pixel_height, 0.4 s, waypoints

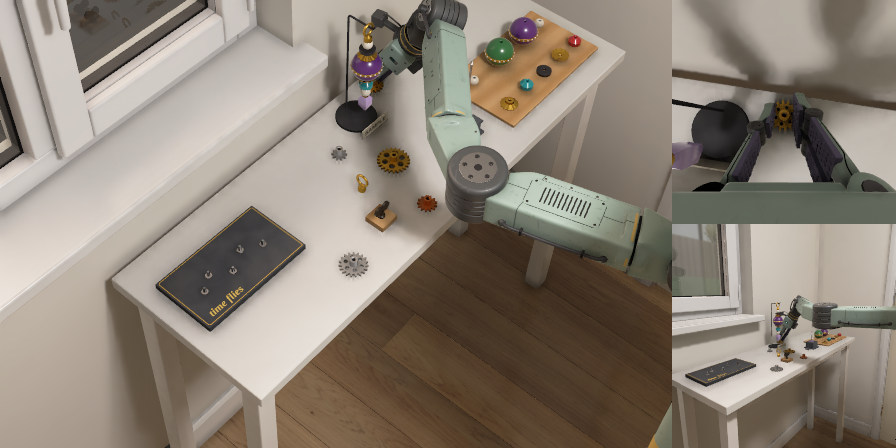R 87 1509 1555, -45 85 29, 54 0 84, 22. Camera 1541, 1 79 62, 100 -1 0

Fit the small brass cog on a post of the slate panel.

R373073032500499500478
